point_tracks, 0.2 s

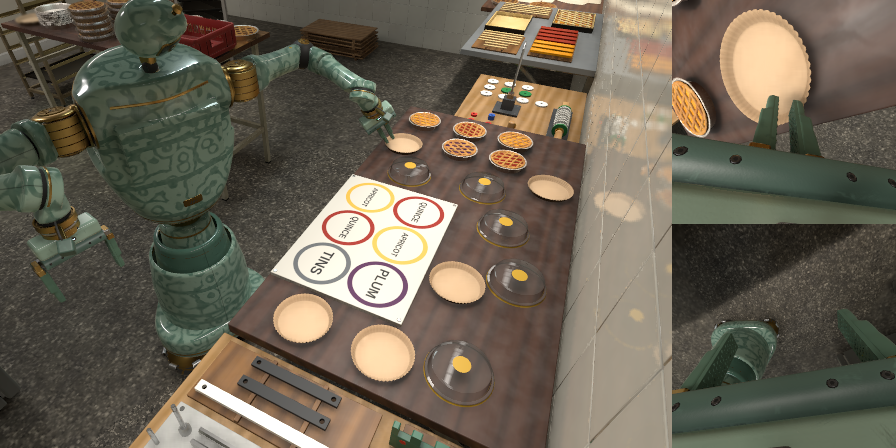R -489 105 851, 8 79 61, -65 50 -57, 110. L 182 -299 1482, 47 54 69, -82 56 13, 13. Base. Camera 790, 0 -75 -66
0: (60.9, 228.9, 0.778)
1: (119.8, 258.0, 0.888)
2: (55.7, 295.6, 0.814)
10: (373.3, 111.4, 1.398)
11: (383.5, 139.3, 1.484)
12: (391.6, 133.6, 1.480)
base: (0.000, 0.000, 0.000)

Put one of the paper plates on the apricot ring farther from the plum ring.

0: (61.0, 229.2, 0.778)
1: (119.8, 258.3, 0.888)
2: (55.8, 295.9, 0.814)
10: (372.2, 111.4, 1.399)
11: (382.7, 139.5, 1.484)
12: (390.9, 134.0, 1.479)
